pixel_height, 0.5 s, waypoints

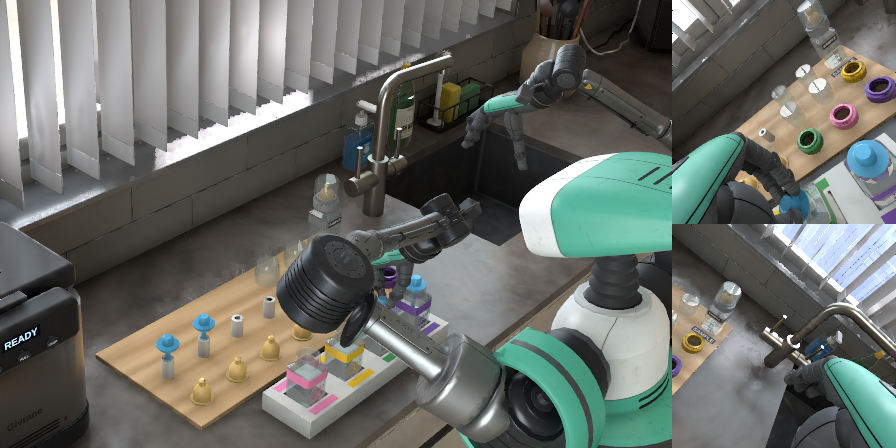R 346 877 1756, 0 100 0, -76 0 65, 96, tips 15 -12 123, 21 106 124, 4 106 125, -13 107 122, -28 104 102. L 146 1002 1460, 0 100 0, 76 0 -65, 10, tips 15 -33 124, 24 -57 125, 5 -59 126, -10 -43 56, -22 -41 51. Base. Camera 1131, 4 51 86, 100 -7 0

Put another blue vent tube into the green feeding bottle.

R494151254 L383297127500500500508t500503500i500497500m500495500r500501500l500500500 B500500500
